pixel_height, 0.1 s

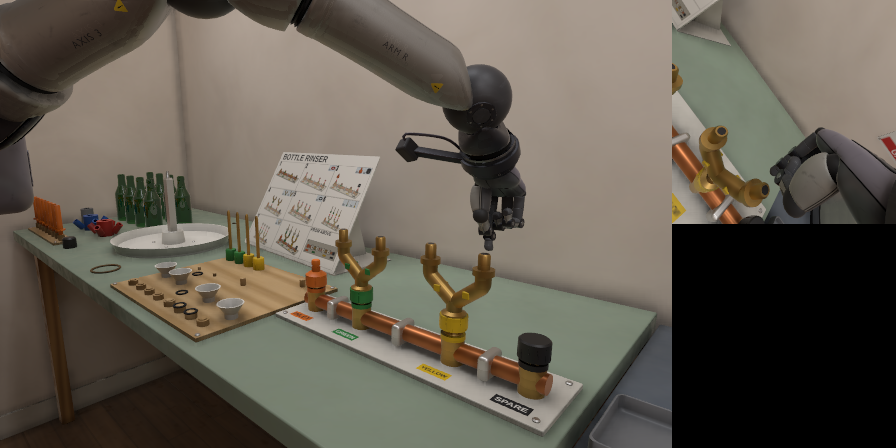R 199 146 569, 0 100 0, 65 0 76, 0, tips 17 37 68, 15 39 104, 5 37 62, -8 34 56. Base. Camera 318, 0 20 98, 100 1 0

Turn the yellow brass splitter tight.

R490253159t500500500i500500500m500499501r500500500 B500500500
